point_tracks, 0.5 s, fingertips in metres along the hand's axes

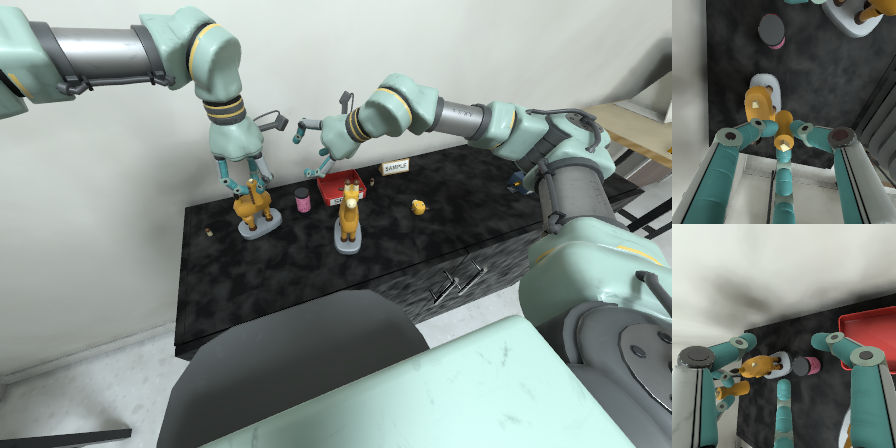R -62 -169 556, -67 11 74, 61 64 46, 71, tips 0 -44 147, 38 22 146, -38 22 147. L -179 -83 495, -1 63 77, 90 34 -27, 17, tips 0 16 146, 14 -8 146, -14 -9 146. Base. Camera 506, 0 -63 -78
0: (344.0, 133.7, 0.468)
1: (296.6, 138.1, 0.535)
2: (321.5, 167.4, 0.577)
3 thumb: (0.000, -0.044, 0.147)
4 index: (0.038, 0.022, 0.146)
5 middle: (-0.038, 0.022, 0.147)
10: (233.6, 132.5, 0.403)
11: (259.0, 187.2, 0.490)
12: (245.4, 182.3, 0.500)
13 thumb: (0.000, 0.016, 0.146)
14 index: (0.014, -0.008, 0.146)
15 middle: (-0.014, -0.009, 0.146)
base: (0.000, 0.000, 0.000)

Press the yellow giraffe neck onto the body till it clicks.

0: (344.1, 133.7, 0.468)
1: (296.6, 138.1, 0.535)
2: (321.6, 167.4, 0.577)
3 thumb: (0.000, -0.043, 0.147)
10: (233.1, 117.4, 0.428)
11: (252.5, 172.2, 0.515)
12: (249.0, 167.3, 0.526)
13 thumb: (0.000, 0.001, 0.139)
14 index: (-0.004, 0.003, 0.135)
15 middle: (0.004, 0.002, 0.135)
